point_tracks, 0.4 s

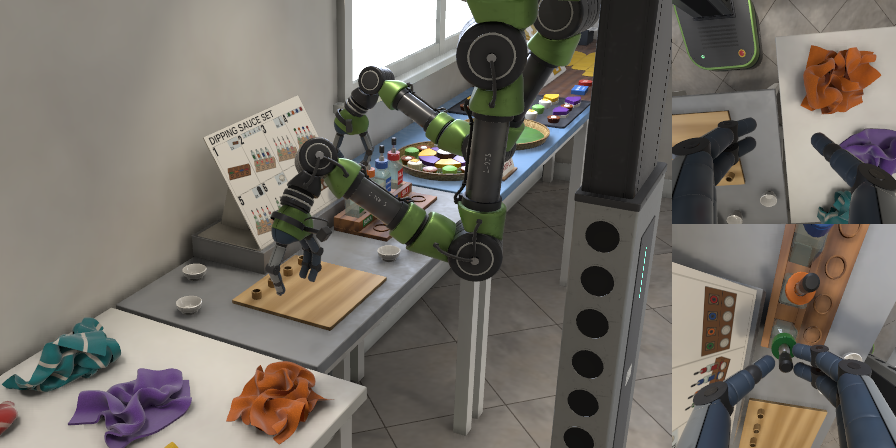R 47 -157 2320, 6 92 39, 98 1 -18, 19, tips 0 -19 145, 12 17 146, -12 17 146. L -80 106 1680, 1 92 40, -64 32 -70, 59, tips 0 38 145, 12 -38 146, -12 -38 146. Base. Camera 968, -1 -92 -40
0: (350.3, 119.6, 2.273)
1: (345.6, 163.4, 2.323)
2: (360.1, 163.3, 2.316)
3: (0.000, -0.019, 0.145)
4: (0.012, 0.017, 0.146)
5: (-0.012, 0.017, 0.146)
10: (291.2, 221.0, 1.633)
11: (279.3, 286.2, 1.653)
12: (307.0, 271.3, 1.708)
13: (0.000, 0.038, 0.145)
14: (0.012, -0.038, 0.146)
15: (-0.012, -0.038, 0.146)
base: (0.000, 0.000, 0.000)

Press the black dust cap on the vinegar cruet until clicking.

0: (352.9, 109.6, 2.260)
1: (347.6, 153.8, 2.311)
2: (363.1, 153.8, 2.304)
3: (0.000, -0.019, 0.146)
4: (0.012, 0.018, 0.147)
5: (-0.012, 0.018, 0.147)
10: (291.2, 221.0, 1.633)
11: (279.2, 286.2, 1.653)
12: (307.0, 271.3, 1.708)
14: (0.012, -0.038, 0.147)
15: (-0.012, -0.038, 0.147)
